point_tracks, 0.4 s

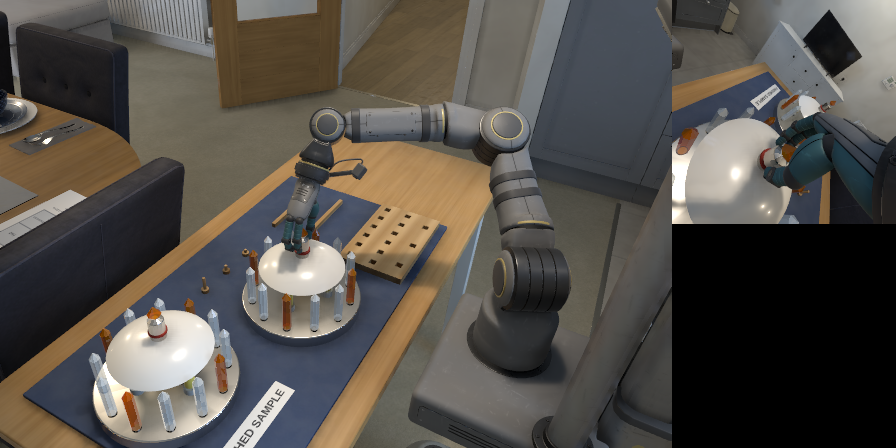R -64 32 1008, -4 81 59, -48 50 -72, 31, tips 13 18 104, 20 61 105, 5 61 106. Base. Camera 1607, 4 -81 -59
0: (301.5, 185.9, 0.937)
1: (308.2, 233.0, 1.026)
2: (293.9, 247.2, 0.989)
3: (0.013, 0.018, 0.104)
4: (0.020, 0.061, 0.105)
5: (0.005, 0.061, 0.106)
base: (0.000, 0.000, 0.000)

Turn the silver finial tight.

0: (300.9, 187.0, 0.939)
1: (295.3, 233.6, 1.027)
2: (307.2, 248.7, 0.992)
3: (0.012, 0.017, 0.104)
4: (0.020, 0.062, 0.105)
